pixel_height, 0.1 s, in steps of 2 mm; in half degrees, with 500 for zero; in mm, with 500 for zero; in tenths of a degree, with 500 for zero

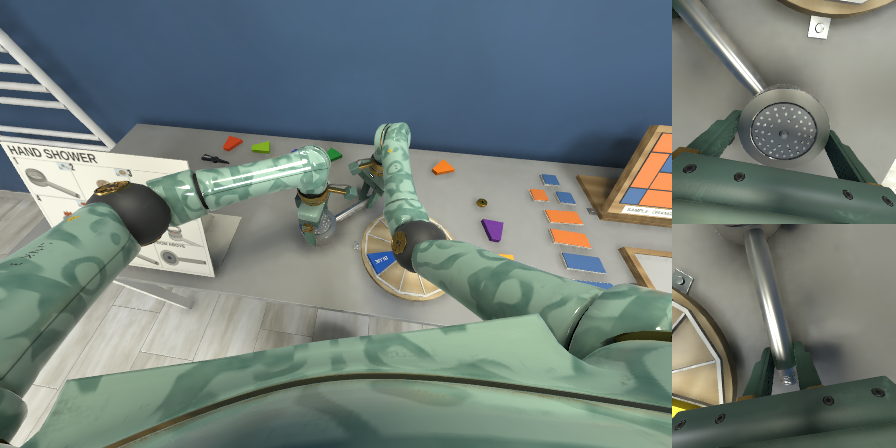R 95 559 432, -21 97 -14, -57 0 82, 25. L -49 525 328, 1 100 -1, -25 0 -97, 102. Base. Camera 1394, 0 85 53, 100 0 0

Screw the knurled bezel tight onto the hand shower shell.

R365200418500500500493 L317223434501558500494 B500500500
